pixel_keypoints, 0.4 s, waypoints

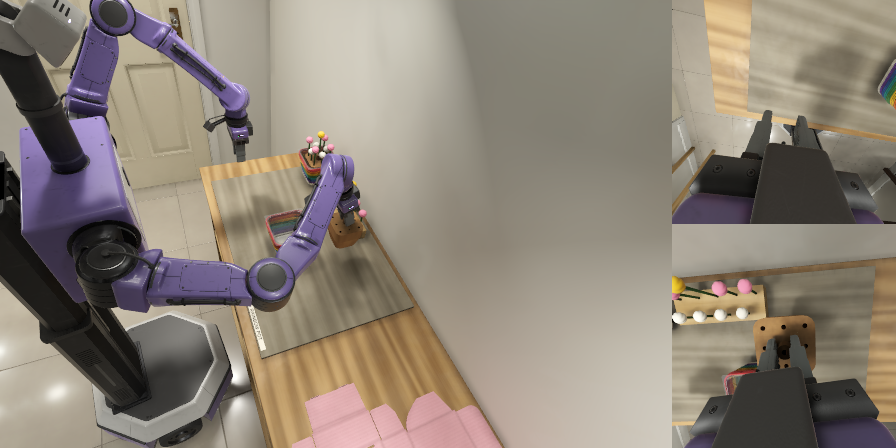R 32 -18 1086, 14 55 82, 48 69 -54, 19. L -324 -233 1238, -12 67 73, 39 71 -58, 34. Base. Camera 989, 12 -66 -74

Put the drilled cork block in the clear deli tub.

R463426478470462478474472482 L401349500405402500401388500 B500500500
